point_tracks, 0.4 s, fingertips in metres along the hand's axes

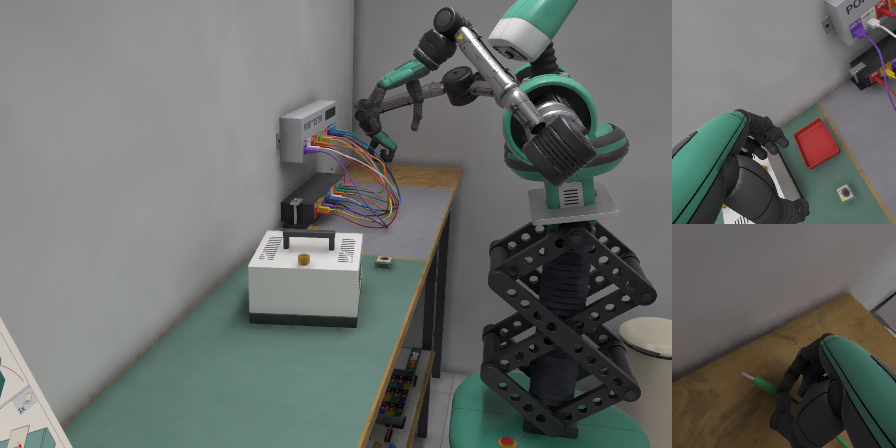R 150 -208 2379, -18 85 50, 96 3 29, 0, tips 18 37 106, 19 53 107, 7 44 67, -9 41 60, -21 40 54. L 123 -205 1410, -1 95 30, 98 8 -21, 61, tips 15 -9 125, 21 -85 126, 4 -85 125, -12 -86 122, -27 -87 110. Base. Camera 538, 1 -95 -30
0: (386.1, 130.7, 2.319)
1: (375.9, 162.4, 2.376)
2: (381.3, 162.7, 2.382)
3 thumb: (0.018, 0.037, 0.106)
4 index: (0.019, 0.053, 0.107)
5 middle: (0.007, 0.044, 0.067)
6 ring: (-0.009, 0.041, 0.060)
7 little: (-0.021, 0.040, 0.054)
10: (397.2, 62.6, 1.374)
11: (414.7, 123.6, 1.402)
12: (375.5, 121.8, 1.418)
13 thumb: (0.015, -0.009, 0.125)
14 index: (0.021, -0.085, 0.126)
15 middle: (0.004, -0.085, 0.125)
16 ring: (-0.012, -0.086, 0.122)
17 little: (-0.027, -0.087, 0.110)
base: (0.000, 0.000, 0.000)

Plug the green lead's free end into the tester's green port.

0: (391.1, 133.5, 2.280)
1: (383.0, 166.6, 2.334)
2: (388.6, 166.6, 2.339)
3 thumb: (0.018, 0.039, 0.105)
4 index: (0.020, 0.050, 0.106)
6 ring: (-0.010, 0.042, 0.059)
10: (397.3, 62.6, 1.373)
11: (414.9, 123.6, 1.401)
12: (375.7, 121.8, 1.418)
14 index: (0.021, -0.084, 0.126)
15 middle: (0.004, -0.084, 0.125)
17 little: (-0.027, -0.087, 0.109)
